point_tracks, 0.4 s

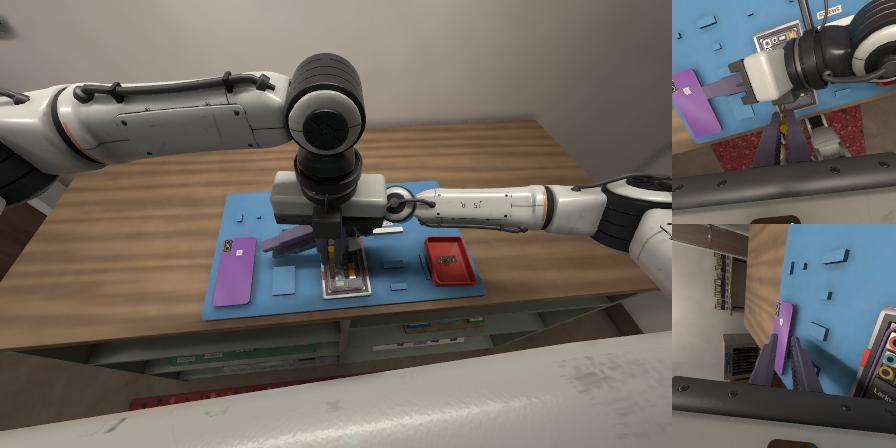R -126 50 518, -90 32 32, 44 49 75, 20. L -7 53 422, 0 58 81, 100 4 -3, 10. Base. Head -8 54. Camera 506, 0 -58 -81
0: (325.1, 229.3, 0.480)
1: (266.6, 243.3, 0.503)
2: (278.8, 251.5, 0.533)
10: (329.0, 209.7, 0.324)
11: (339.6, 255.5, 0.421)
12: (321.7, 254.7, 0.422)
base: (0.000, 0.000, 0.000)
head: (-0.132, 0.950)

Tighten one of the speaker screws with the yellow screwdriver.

0: (325.1, 229.2, 0.481)
1: (266.6, 243.2, 0.503)
2: (278.9, 251.4, 0.533)
10: (330.5, 209.6, 0.325)
11: (334.8, 259.6, 0.418)
12: (328.6, 250.5, 0.428)
head: (-0.134, 0.949)
